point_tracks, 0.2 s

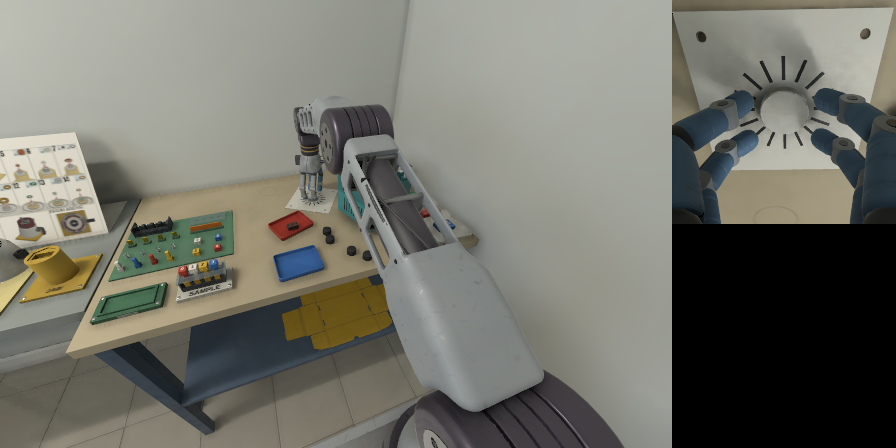R -86 -118 899, 0 78 63, -20 61 -76, 46, tips 18 -31 146, 18 31 147, -18 31 147, -18 -31 147. Base. Head -19 39. Camera 503, 0 -78 -63
0: (309.6, 159.9, 0.824)
1: (314.0, 186.2, 0.924)
2: (309.1, 195.4, 0.874)
3: (0.018, -0.031, 0.146)
4: (0.018, 0.031, 0.147)
5: (-0.018, 0.031, 0.147)
6: (-0.018, -0.031, 0.147)
base: (0.000, 0.000, 0.000)
head: (-0.334, 0.677)

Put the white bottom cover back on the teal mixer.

0: (309.9, 163.5, 0.832)
1: (313.9, 189.9, 0.928)
2: (309.7, 197.8, 0.886)
3: (0.018, -0.027, 0.146)
4: (0.018, 0.024, 0.145)
5: (-0.018, 0.024, 0.145)
6: (-0.018, -0.024, 0.145)
